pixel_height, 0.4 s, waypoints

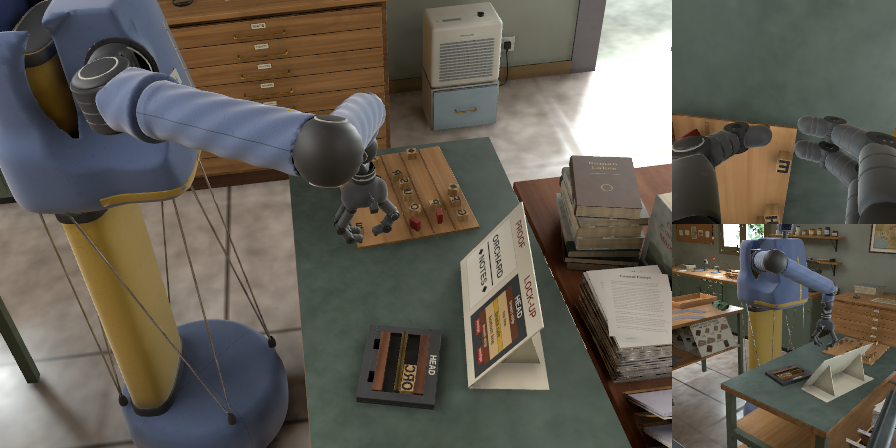R -12 1233 1419, 1 100 -1, -97 1 -23, 26, tips 0 -25 159, 15 24 160, -15 23 160. Camera 1289, -5 64 77, 100 7 0

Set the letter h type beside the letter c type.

R354197056501483501501t500500500i500500500m500500500
